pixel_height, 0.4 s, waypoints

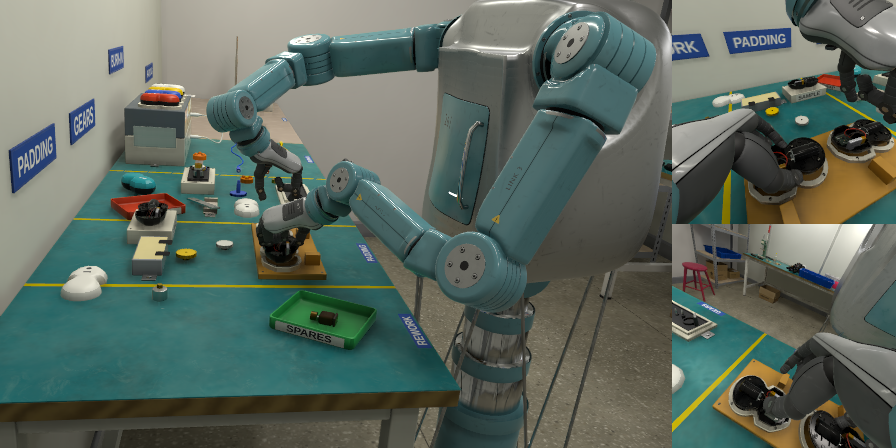R -91 331 1181, -9 93 36, 98 2 20, 27, tips 15 18 124, 15 76 125, 6 43 74. L -69 388 1053, -7 81 59, 99 -3 15, 22, tips 15 -22 124, 15 -74 125, 6 -45 63. Base. Camera 431, 3 31 95, 100 -9 0

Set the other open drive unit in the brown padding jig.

R276194100500500500501t500500500i500500500m500500500 L280248034499502498485t501488497i501512498m500500500 B500500500
